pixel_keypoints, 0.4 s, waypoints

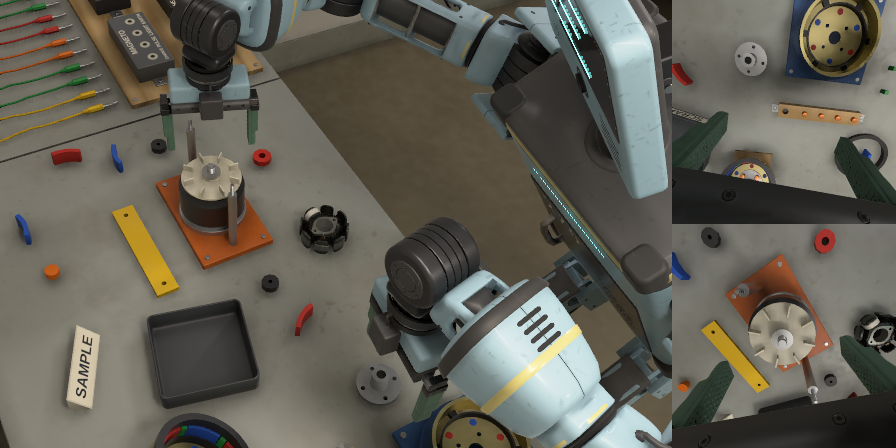R -190 -132 1202, -9 63 77, 98 -9 19, 110. L 74 169 929, -10 64 77, 40 73 -55, 110. Base. Camera 1029, 9 -64 -76

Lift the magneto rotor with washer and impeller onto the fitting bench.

R374368573336452568416442567 L579628500
